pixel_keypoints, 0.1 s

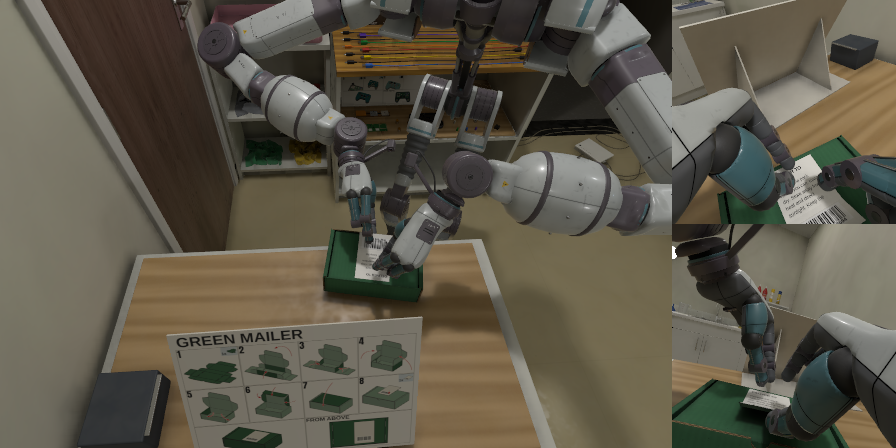R 76 20 861, 21 97 12, -22 16 -96, 26, tips 21 25 154, 22 88 154, 9 54 93. L 99 83 817, -41 45 80, 30 -76 58, 0, tips 20 -43 151, 28 -66 156, 9 -56 79. Base. Camera 818, 1 -61 -79

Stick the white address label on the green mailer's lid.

R522434500534509496531514504t500501500i500500500m500500500 L575517515t501503501i499495500m500501507 B500500500
